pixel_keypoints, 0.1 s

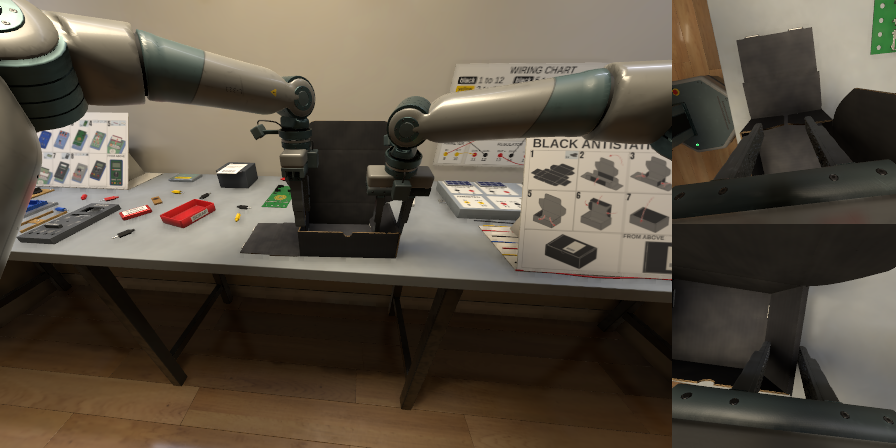R 130 13 566, 0 73 68, 100 2 -3, 45. L -84 -27 573, 0 85 52, 4 -52 85, 68. Base. Head 0 32. Camera 363, 0 -85 -53

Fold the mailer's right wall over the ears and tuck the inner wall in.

R564460499542504533564505533 L462419510469474513463502502 B500500500
